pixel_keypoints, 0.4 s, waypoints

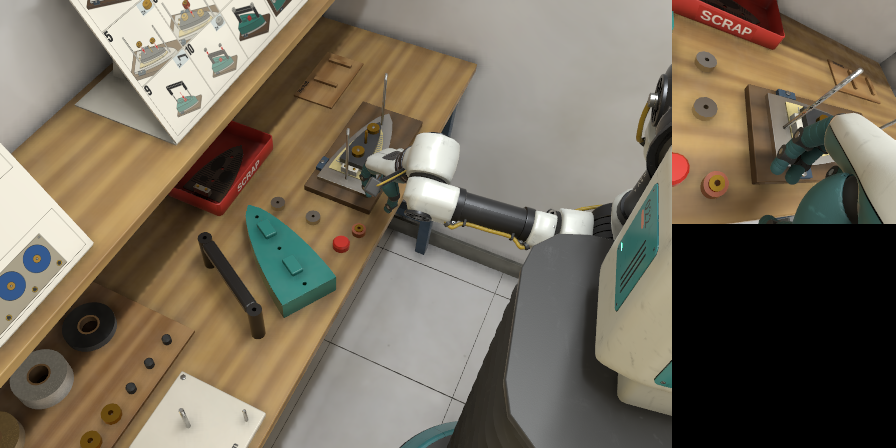R 84 -49 1228, -1 61 79, -53 -67 51, 34, tips 15 22 124, 24 71 125, 6 71 125, -9 40 66, -21 39 59. Base. Camera 1035, 1 -61 -79

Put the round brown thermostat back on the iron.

R544398504549479503531449505t500497500i500503500m500503500r500499499l500500499 B500500500
